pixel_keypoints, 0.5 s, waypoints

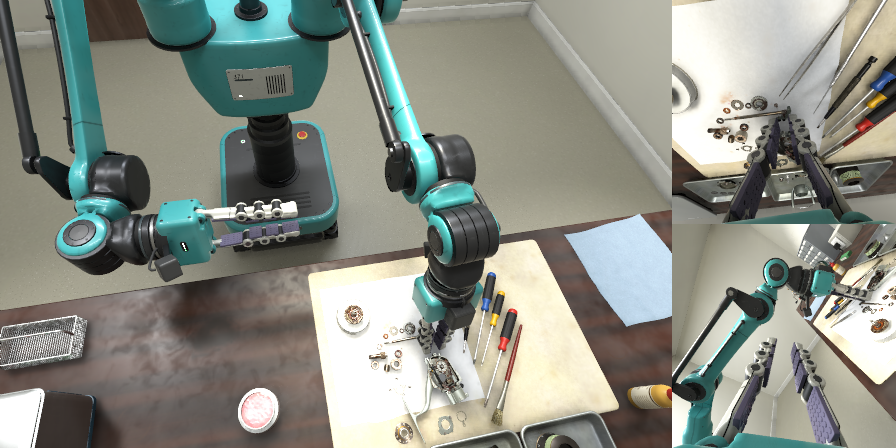R -75 -5 508, 98 -13 14, 0 72 69, 24. L 165 198 596, 5 73 69, 96 -24 18, 15. Camera 1436, 4 -49 -87

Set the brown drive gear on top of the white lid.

R363510500446476500449509500 L605598498603665486588673487
